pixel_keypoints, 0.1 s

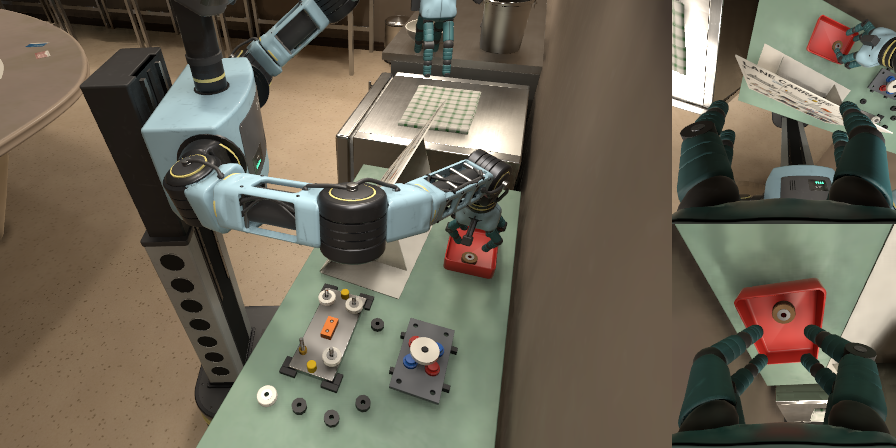R 303 27 919, 19 52 83, -89 -27 37, 41, tips 19 -29 131, 19 29 131, -19 27 131, -19 -27 131. L 196 -342 862, 4 74 67, -1 67 -75, 112, tips 19 66 131, 19 -66 131, -19 -66 131, -19 66 131. Base. Camera 729, -5 -74 -67

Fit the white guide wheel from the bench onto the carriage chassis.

R635494430645546438612535438t500500500i500500500m500501500r500499500 L601155499599270500589234500 B500500500
